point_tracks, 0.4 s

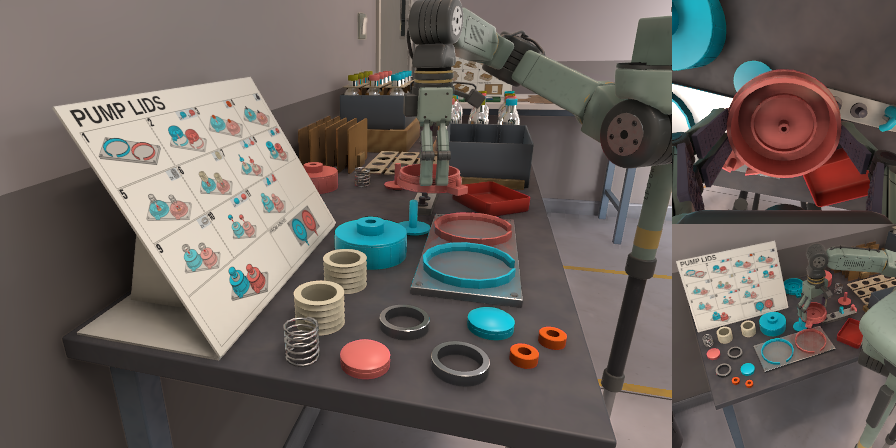R 165 -91 847, 3 94 35, 5 -35 93, 102. Base. Camera 315, -2 -94 -35
0: (431.3, 101.8, 0.805)
1: (433.2, 180.7, 0.790)
2: (423.8, 163.2, 0.904)
base: (0.000, 0.000, 0.000)

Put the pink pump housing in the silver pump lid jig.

0: (451.6, 103.4, 0.777)
1: (464.9, 184.4, 0.766)
2: (432.3, 167.2, 0.873)
